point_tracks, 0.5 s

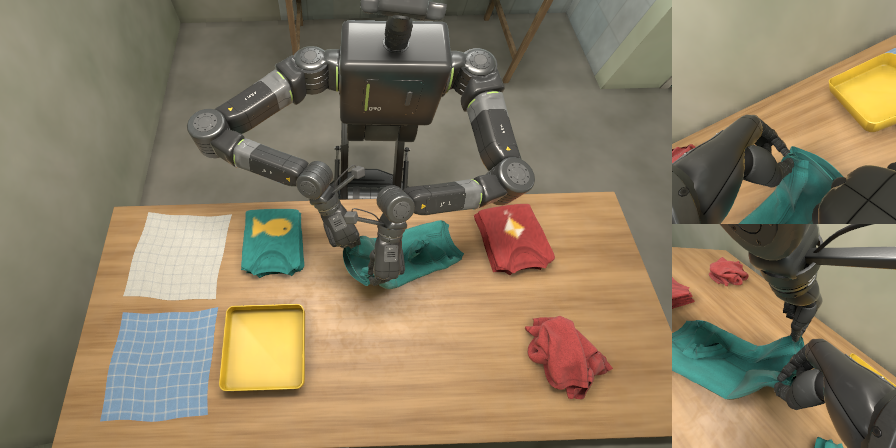R 51 39 990, 26 32 91, 37 84 -39, 0, tips 15 39 124, 16 55 125, 7 45 63, -10 43 56, -22 42 51. L 94 134 943, -20 44 88, -13 -90 42, 0, tips 16 -39 123, 17 -56 124, 7 -45 63, -10 -43 56, -22 -42 51. Base. Camera 1074, -1 -42 -91
0: (343.5, 223.4, 0.880)
1: (352.3, 234.1, 0.993)
2: (355.1, 240.3, 0.986)
3: (0.015, 0.039, 0.124)
4: (0.016, 0.055, 0.125)
5: (0.007, 0.045, 0.063)
6: (-0.010, 0.043, 0.056)
7: (-0.022, 0.042, 0.051)
10: (385.8, 258.1, 0.838)
11: (370.3, 270.6, 0.948)
12: (371.5, 278.0, 0.939)
13: (0.016, -0.039, 0.123)
14: (0.017, -0.056, 0.124)
15: (0.007, -0.045, 0.063)
16: (-0.010, -0.043, 0.056)
17: (-0.022, -0.042, 0.051)
base: (0.000, 0.000, 0.000)

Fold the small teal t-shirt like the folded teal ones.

0: (370.5, 209.2, 0.860)
1: (371.3, 223.9, 0.974)
2: (374.4, 230.3, 0.966)
3: (0.016, 0.049, 0.121)
4: (0.018, 0.046, 0.122)
6: (-0.010, 0.042, 0.056)
10: (414.5, 246.7, 0.825)
11: (390.5, 261.0, 0.930)
12: (391.9, 268.4, 0.922)
13: (0.016, -0.045, 0.121)
14: (0.018, -0.050, 0.122)
15: (0.006, -0.045, 0.063)
16: (-0.011, -0.043, 0.056)
